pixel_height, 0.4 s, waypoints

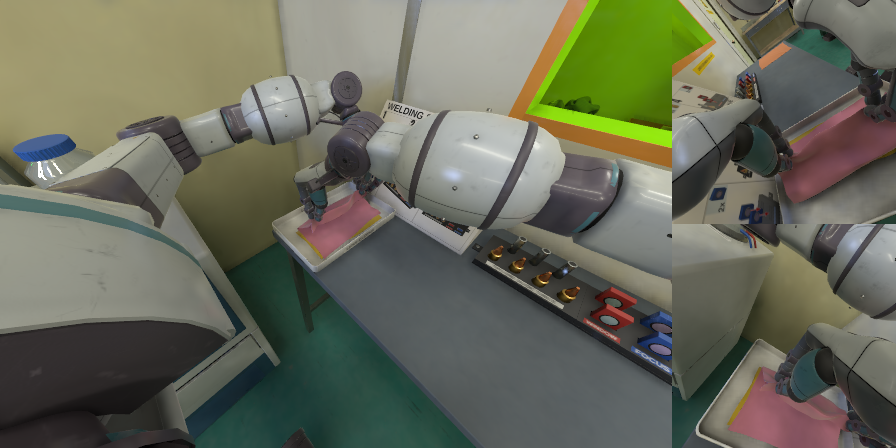R -55 394 437, 0 100 1, -66 -1 75, 0, tips 21 46 154, 30 63 155, 5 60 155. L 80 396 553, -1 100 1, -67 -1 74, 0, tips 21 -46 154, 30 -64 155, 5 -63 156. Base. Head 48 45. Camera 486, 0 71 71, 100 0 0

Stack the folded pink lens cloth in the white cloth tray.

R321222076499499500500t501511497i499492497m500498499 L368194073500499499500t502486496i499510496m501504498 B500500500
